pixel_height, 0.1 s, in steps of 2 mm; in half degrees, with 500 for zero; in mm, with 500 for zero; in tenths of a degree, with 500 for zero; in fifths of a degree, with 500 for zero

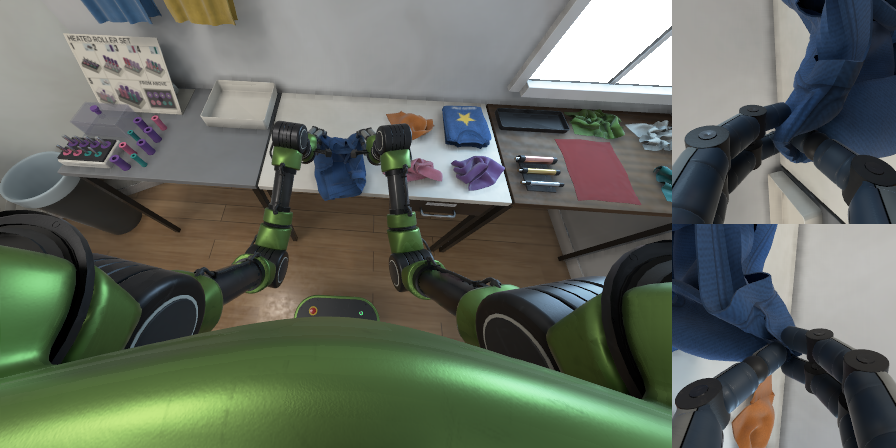R 93 603 600, -29 43 86, -14 -90 40, 0, tips 0 -7 146, 12 7 148, -12 4 147. L -53 601 602, 35 43 84, -16 91 -39, 0, tips 0 9 146, 12 -4 148, -12 -5 147. Base. Head 3 66. Camera 1600, 0 91 41, 100 0 0

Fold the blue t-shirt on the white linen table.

R363133512506501502500t500528483i500477488m500478488 L319132512506500498500t500473484i500523487m500521488
